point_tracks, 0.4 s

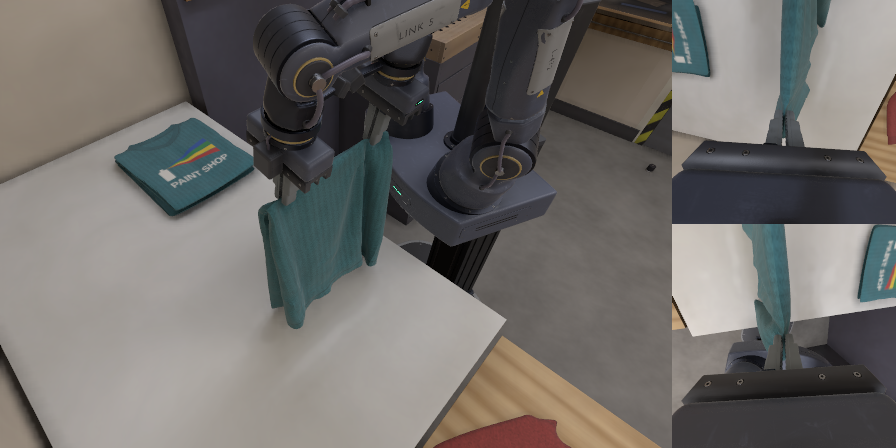R 62 -151 658, -15 54 83, -71 -64 29, 4. L -73 -45 564, -16 54 83, 71 64 -29, 4. Base. Camera 756, 0 -66 -75
0: (391.1, 72.4, 0.559)
1: (377.0, 137.7, 0.655)
2: (366.5, 129.5, 0.662)
10: (289.4, 131.2, 0.465)
11: (290.2, 197.3, 0.560)
12: (278.8, 186.8, 0.567)
base: (0.000, 0.000, 0.000)

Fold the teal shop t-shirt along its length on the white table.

0: (386.7, 51.6, 0.545)
1: (365.4, 116.0, 0.645)
2: (357.0, 108.2, 0.649)
10: (280.6, 108.1, 0.450)
11: (275.2, 173.1, 0.550)
12: (266.0, 163.5, 0.554)
